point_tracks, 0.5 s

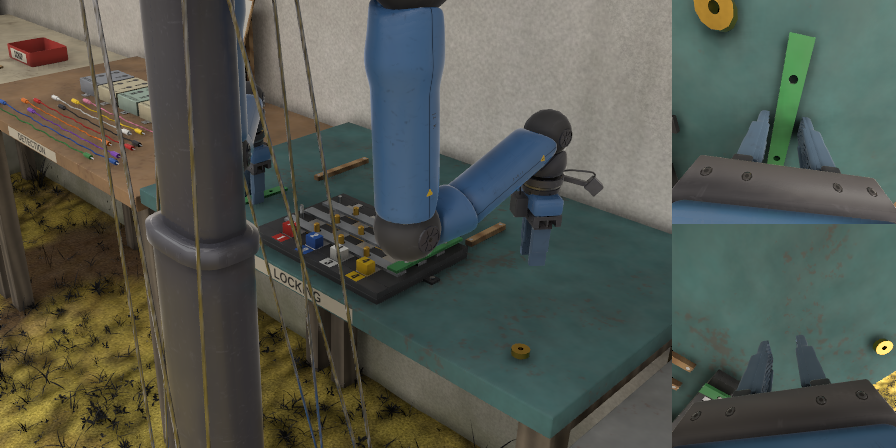R 344 51 1427, 0 90 44, 11 44 -89, 32. L -190 -66 1832, 0 89 45, -66 -34 67, 38. Base. Camera 769, 0 -90 -44
0: (539.6, 189.2, 1.374)
1: (527.1, 245.2, 1.450)
2: (536.8, 259.1, 1.404)
10: (248.0, 143.5, 1.778)
11: (242.9, 189.5, 1.852)
12: (258.2, 197.6, 1.813)
base: (0.000, 0.000, 0.000)

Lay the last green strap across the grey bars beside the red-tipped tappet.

0: (539.6, 189.3, 1.374)
1: (527.1, 245.2, 1.450)
2: (536.8, 259.2, 1.404)
10: (247.8, 142.4, 1.777)
11: (247.6, 191.2, 1.837)
12: (252.9, 194.0, 1.824)
